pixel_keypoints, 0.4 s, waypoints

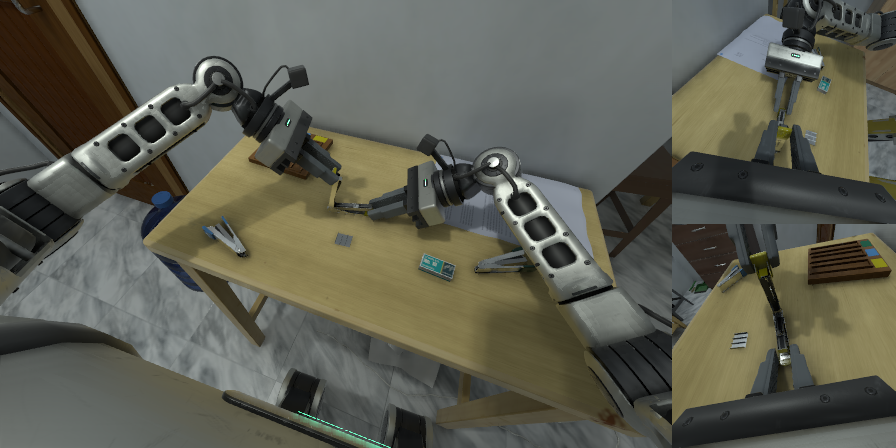R 78 -29 533, -81 24 53, 16 -78 60, 18. L -8 -90 476, 75 49 44, -16 78 -60, 19. Base. Head 18 52. Camera 420, 0 -61 -79

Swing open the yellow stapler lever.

R601448500538485503540467497 L402371569460439557465421549 B500500500
